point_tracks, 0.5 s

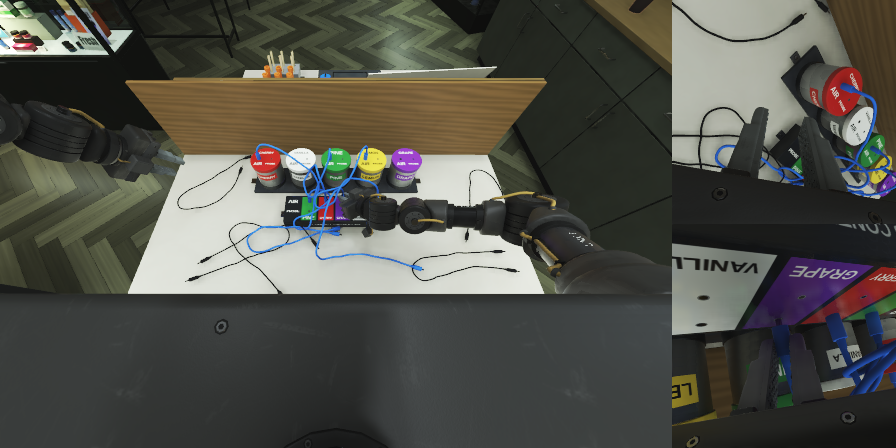R 27 -90 760, -46 -30 84, -84 47 -29, 12. L -415 -149 574, 26 1 97, 69 -70 -18, 28. Base. Head 0 63. Camera 708, 0 -46 -89
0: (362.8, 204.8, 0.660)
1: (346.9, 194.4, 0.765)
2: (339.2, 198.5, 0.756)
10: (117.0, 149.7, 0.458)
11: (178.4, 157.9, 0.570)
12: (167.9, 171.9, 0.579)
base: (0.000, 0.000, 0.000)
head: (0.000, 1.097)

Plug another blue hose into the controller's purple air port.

0: (362.7, 206.6, 0.661)
1: (345.8, 197.2, 0.765)
2: (340.9, 199.8, 0.760)
10: (117.4, 149.5, 0.459)
11: (178.8, 157.8, 0.570)
12: (168.2, 171.7, 0.579)
